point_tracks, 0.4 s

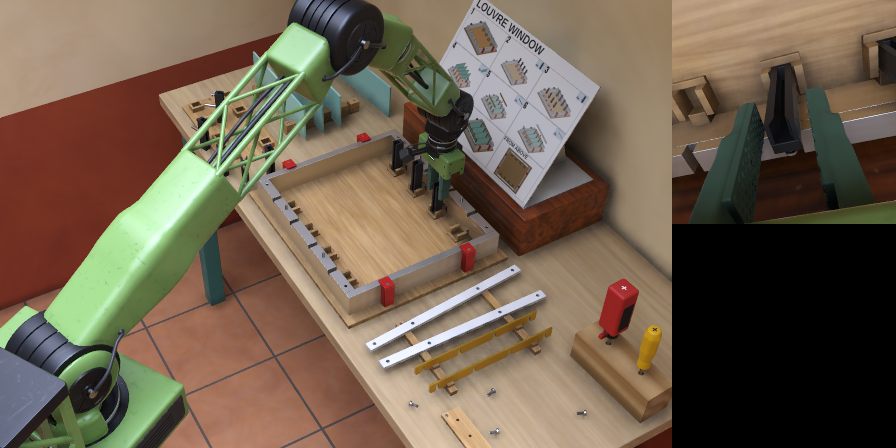R 227 -69 2150, 1 73 69, -49 -59 64, 30. Base. Camera 1493, -1 -73 -69
0: (440.5, 150.4, 2.068)
1: (443.3, 198.8, 2.134)
2: (430.6, 185.9, 2.166)
base: (0.000, 0.000, 0.000)

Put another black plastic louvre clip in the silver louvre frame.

0: (417.5, 125.1, 2.045)
1: (419.6, 176.8, 2.106)
2: (410.1, 160.0, 2.148)
